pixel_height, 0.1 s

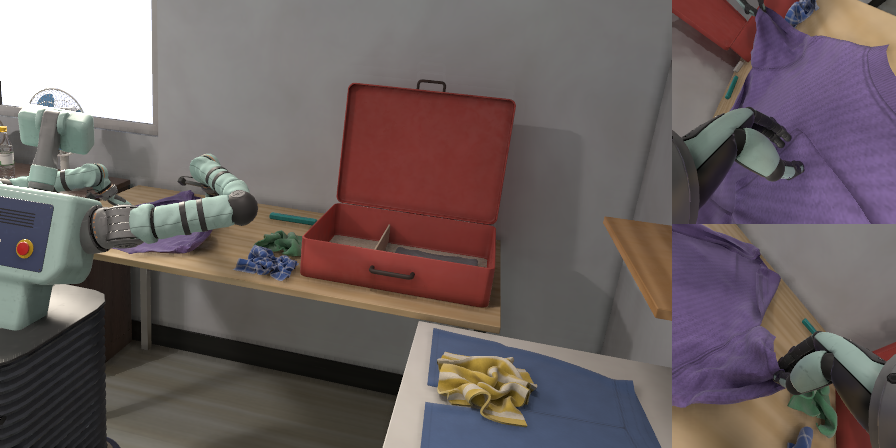R -347 621 1912, 0 100 0, 25 0 97, 0, tips 12 38 102, 17 45 105, 4 45 104. L -665 720 2001, 0 100 -1, -98 0 -22, 31, tips 13 -17 105, 18 -61 106, 3 -61 105. Base. Camera 748, 2 31 95, 100 -8 0

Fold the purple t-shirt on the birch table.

R213213126t504521489i499482491m500492496 L124228020500500500499t500500500i500500500m500500500 B500500500
